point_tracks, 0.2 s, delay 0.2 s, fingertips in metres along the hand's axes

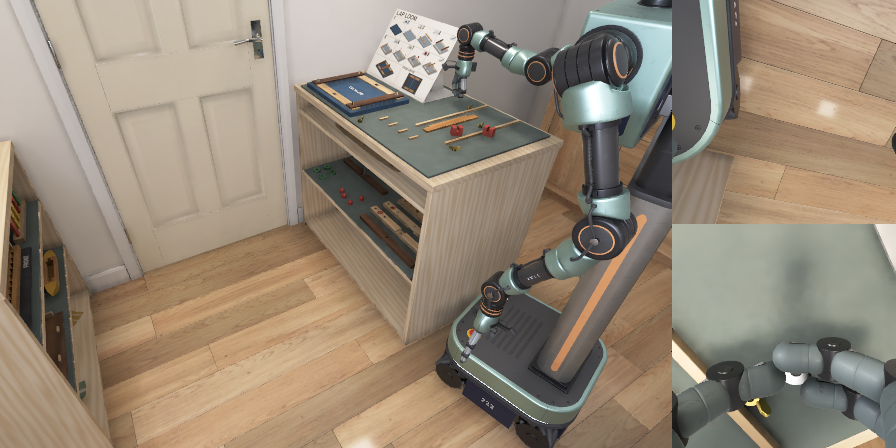R 485 -505 1646, 0 78 62, 1 -62 78, 0, tips 0 -8 129, 12 3 130, -12 16 130. L 422 359 1238, -4 81 59, -72 38 -58, 126, tips 0 75 145, 12 -74 147, -12 -74 147. Base. Camera 1480, 0 -78 -62
0: (463.0, 65.0, 1.572)
1: (457.7, 96.8, 1.638)
2: (456.6, 94.8, 1.654)
3 thumb: (0.000, -0.008, 0.129)
4 index: (0.012, 0.003, 0.130)
5 middle: (-0.012, 0.016, 0.130)
10: (486.7, 315.8, 1.168)
11: (463.1, 357.0, 1.196)
12: (488.6, 330.0, 1.281)
13 thumb: (0.000, 0.075, 0.145)
14 index: (0.012, -0.074, 0.147)
15 middle: (-0.012, -0.074, 0.147)
base: (0.000, 0.000, 0.000)

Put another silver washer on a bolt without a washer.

0: (461.9, 71.5, 1.586)
1: (456.7, 102.7, 1.653)
2: (455.6, 100.7, 1.669)
3 thumb: (0.000, -0.007, 0.128)
4 index: (0.012, 0.001, 0.129)
5 middle: (-0.012, 0.015, 0.130)
